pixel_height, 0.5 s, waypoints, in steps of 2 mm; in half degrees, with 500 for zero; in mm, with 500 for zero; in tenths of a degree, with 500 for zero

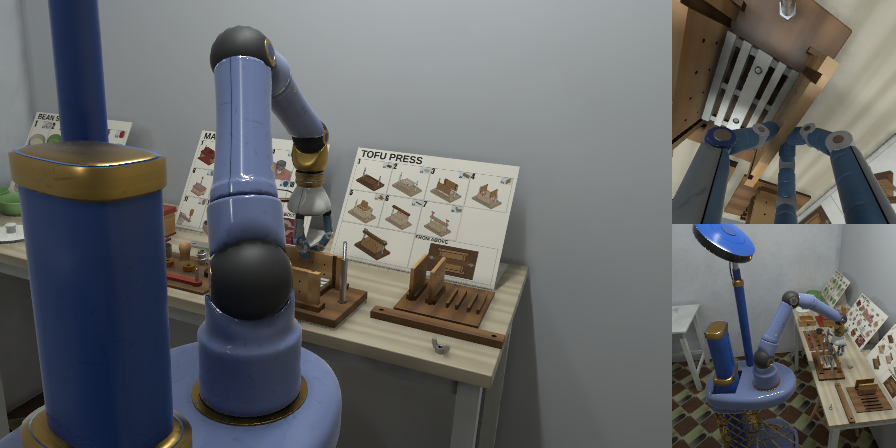R -42 421 1167, 1 100 0, 45 -1 89, 5, tips 0 -15 144, 5 7 141, -5 7 141. Base. Camera 1363, 1 29 96, 100 -4 0

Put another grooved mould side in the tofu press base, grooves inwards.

R307250471500500500505t500497501i502502501m498502501 B500500500
